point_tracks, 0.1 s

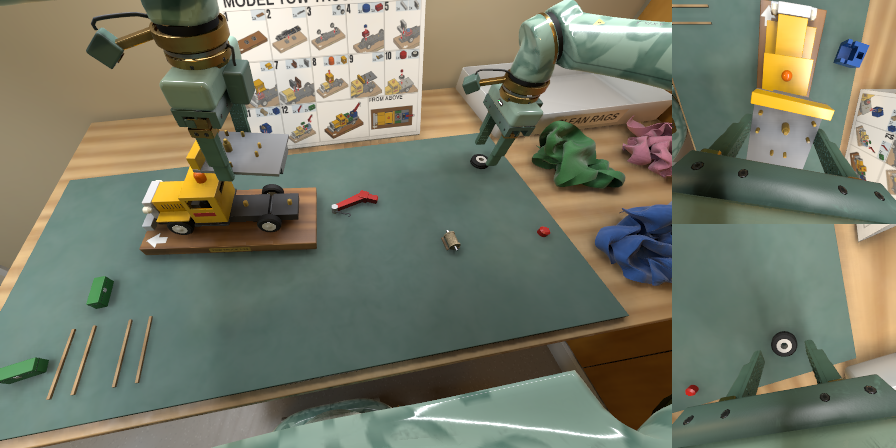R 322 -159 582, 0 57 82, -4 -82 57, 57. L -143 -106 383, -2 57 82, 6 -82 57, 83. Base. Head -10 55. Camera 435, 0 -57 -82
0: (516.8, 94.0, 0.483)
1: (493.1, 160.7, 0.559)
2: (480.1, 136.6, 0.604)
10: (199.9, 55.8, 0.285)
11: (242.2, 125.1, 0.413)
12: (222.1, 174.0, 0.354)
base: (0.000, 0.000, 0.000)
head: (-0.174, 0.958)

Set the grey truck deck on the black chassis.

0: (516.5, 93.9, 0.484)
1: (492.9, 160.6, 0.560)
2: (479.9, 136.6, 0.604)
10: (229.0, 97.1, 0.317)
11: (256.8, 151.3, 0.442)
12: (248.4, 195.4, 0.389)
